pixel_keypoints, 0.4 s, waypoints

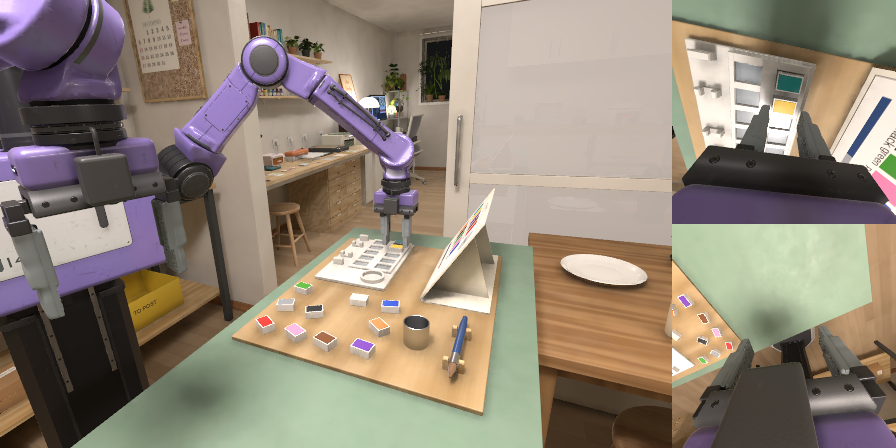R -201 49 332, 5 95 31, -68 26 -69, 94. L 147 39 874, 5 95 31, 89 9 -44, 40. Base. Camera 371, -5 -95 -31

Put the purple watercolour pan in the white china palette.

R249382498343548498208616498 L549470319563557323536550333 B500500500
